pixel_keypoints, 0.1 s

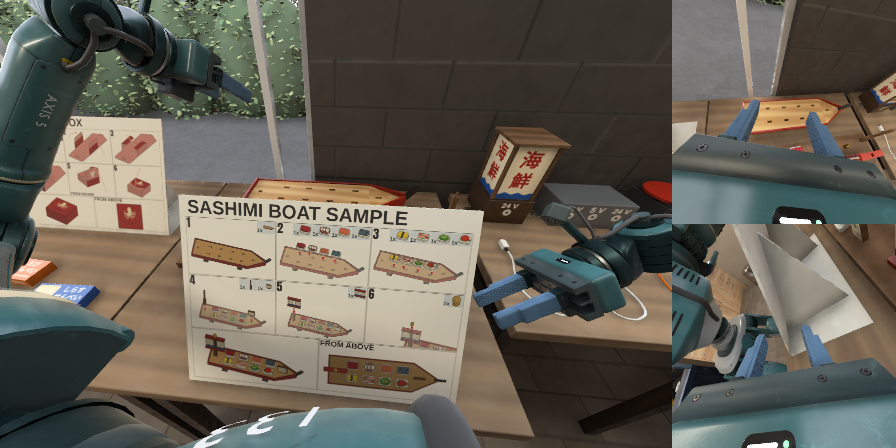R 225 119 353, -88 45 15, 9 -16 98, 48. L -196 -238 450, 34 -7 94, 91 25 -32, 66. Base. Head 20 40. Camera 1218, 0 -77 -64

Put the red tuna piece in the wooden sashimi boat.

R723570500650641507628608494 L326248500 B500500500 E500500
